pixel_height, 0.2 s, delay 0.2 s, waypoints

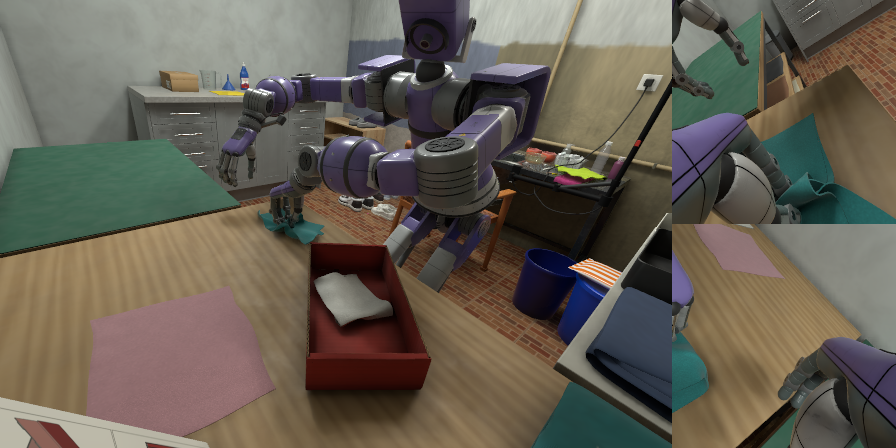R -245 318 853, 1 100 1, -45 2 -89, 55, tips 15 12 124, 21 82 126, 4 82 125, -12 83 121. L -96 390 742, -1 100 0, 78 1 -63, 0, tips 14 -33 124, 20 -49 125, 4 -49 125, -12 -47 122. Base. Camera 406, 4 46 89, 100 -8 0

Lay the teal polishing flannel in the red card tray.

R241177087500500500501t500500500i500500500m500500500r500500500 L288219018500499500499t504478492i500512494m500505497r500500500 B501500500
